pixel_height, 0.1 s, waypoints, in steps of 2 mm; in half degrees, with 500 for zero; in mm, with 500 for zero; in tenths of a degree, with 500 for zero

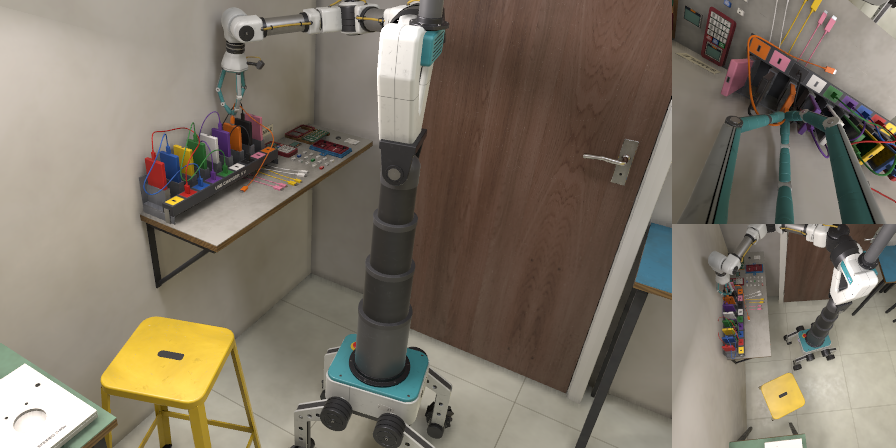R -316 688 1833, -9 99 6, -53 0 -85, 0, tips 0 -5 201, 5 3 201, -6 5 201. Base. Camera 1737, 2 52 85, 100 -4 0

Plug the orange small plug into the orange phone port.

R232111522500495499520t500518492i480488490m520486491 B500500500
